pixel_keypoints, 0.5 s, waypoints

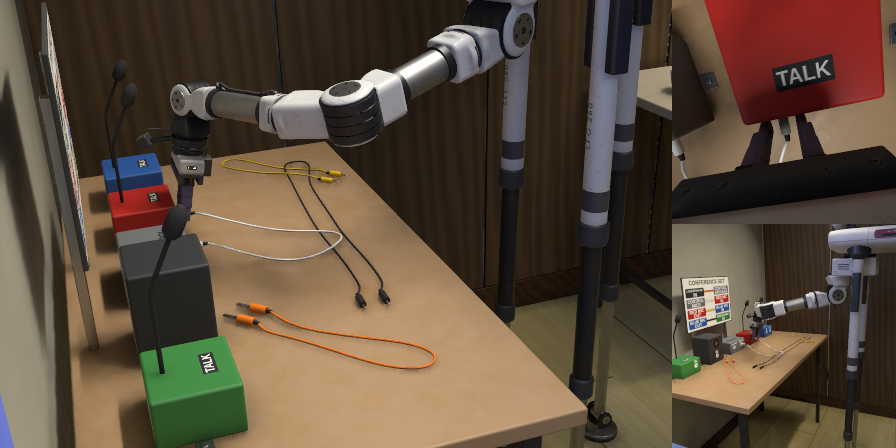R -298 -26 1701, -13 93 34, -30 -37 88, 30. Base. Camera 703, -5 -91 -41

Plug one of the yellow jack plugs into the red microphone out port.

R357372497354467498351453498
